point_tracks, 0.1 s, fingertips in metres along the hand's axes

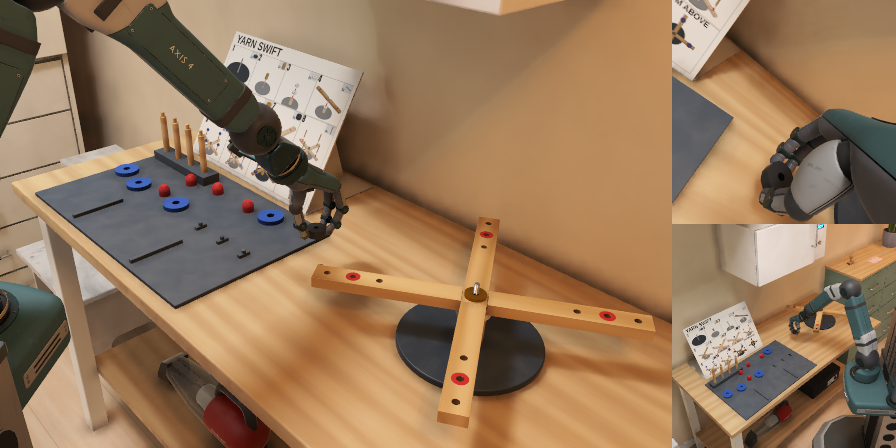R -33 7 1136, -2 87 49, 83 -26 49, 25, tips 15 25 124, 24 65 125, 6 66 125. Base. Camera 655, 1 -87 -49
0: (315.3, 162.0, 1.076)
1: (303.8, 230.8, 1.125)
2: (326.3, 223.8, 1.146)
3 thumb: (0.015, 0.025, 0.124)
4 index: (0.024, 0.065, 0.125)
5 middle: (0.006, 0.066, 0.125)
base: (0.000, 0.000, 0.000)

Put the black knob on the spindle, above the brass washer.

0: (341.0, 163.2, 1.038)
1: (332.0, 232.9, 1.091)
2: (348.2, 228.5, 1.103)
3 thumb: (0.018, 0.042, 0.120)
4 index: (0.023, 0.056, 0.123)
5 middle: (0.005, 0.058, 0.122)
base: (0.000, 0.000, -0.001)
